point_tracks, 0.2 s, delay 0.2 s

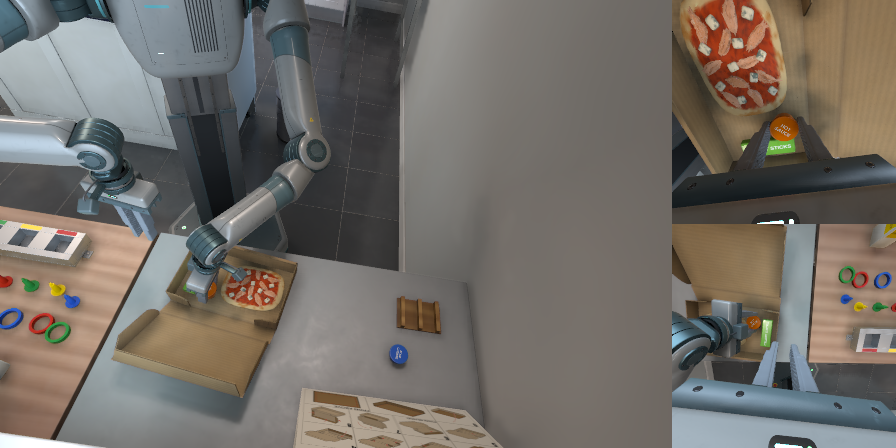R -436 18 799, -12 59 80, -96 -27 5, 22. L -355 182 971, -29 53 80, -23 77 -60, 49. Base. Camera 1757, 12 -59 -80
0: (125.2, 196.9, 0.702)
1: (152.5, 233.4, 0.798)
2: (135.2, 228.4, 0.800)
10: (207.1, 270.3, 0.876)
11: (201.3, 299.8, 0.951)
12: (212.6, 277.7, 0.992)
base: (0.000, 0.000, 0.000)

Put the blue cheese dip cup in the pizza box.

0: (125.4, 197.0, 0.703)
1: (152.7, 233.4, 0.798)
2: (135.4, 228.5, 0.800)
10: (206.8, 269.3, 0.872)
11: (200.2, 300.6, 0.944)
12: (213.2, 275.3, 0.991)
